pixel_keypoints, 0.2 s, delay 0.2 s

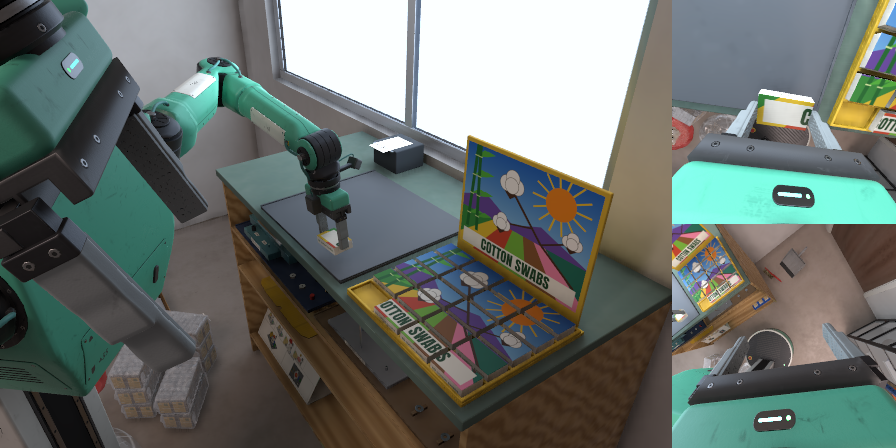R -88 19 274, 41 70 58, 16 57 -81, 110. L -6 27 1123, 14 85 50, 53 37 -77, 74. Base. Camera 673, -5 -86 -51

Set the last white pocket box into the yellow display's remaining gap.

R165260500349458500325688500 L509473430530561431508537432 B500500500
